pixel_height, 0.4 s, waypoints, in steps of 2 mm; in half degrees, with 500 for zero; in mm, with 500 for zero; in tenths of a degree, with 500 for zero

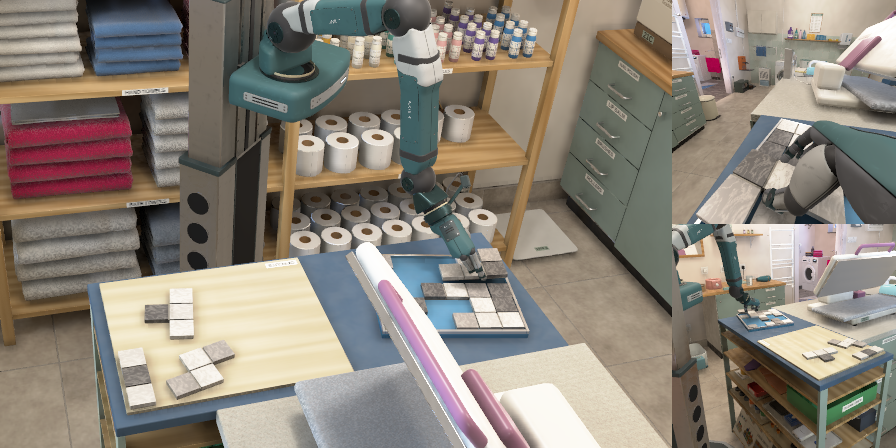R 428 1193 1591, 59 80 9, 15 0 -99, 26, tips 14 19 124, 15 74 125, 6 45 63. Base. Camera 2099, 6 57 82, 100 -10 0

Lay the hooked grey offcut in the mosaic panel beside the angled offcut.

R477270448500500500485t501510498i502490498m500500500 B500500500
